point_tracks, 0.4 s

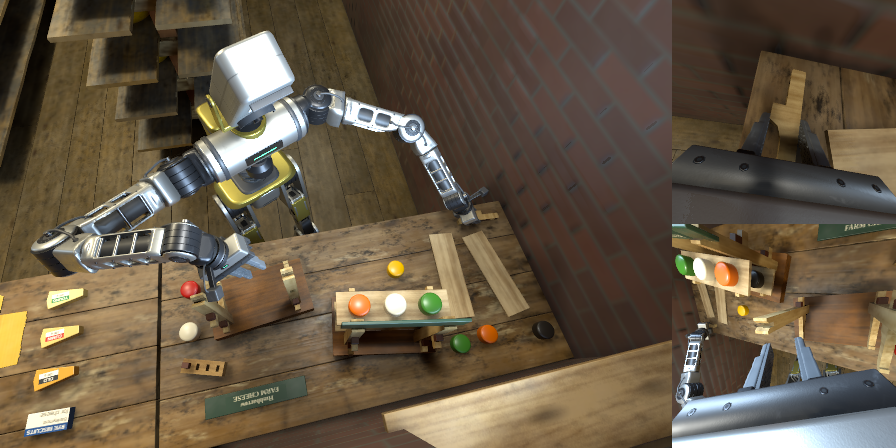R -193 106 768, 41 35 84, -81 55 17, 31. L 536 -32 1263, 64 24 73, 15 89 -42, 39. Base. Camera 1119, 4 -43 -90
0: (216.2, 254.6, 0.667)
1: (261.4, 262.5, 0.764)
2: (244.6, 274.0, 0.772)
10: (462.6, 206.1, 1.176)
11: (476.4, 221.5, 1.251)
12: (471.4, 208.0, 1.276)
base: (0.000, 0.000, 0.000)

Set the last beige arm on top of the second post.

0: (216.2, 254.6, 0.667)
1: (261.3, 262.5, 0.764)
2: (244.6, 274.0, 0.772)
10: (464.8, 200.3, 1.136)
11: (478.7, 215.4, 1.212)
12: (474.3, 204.0, 1.233)
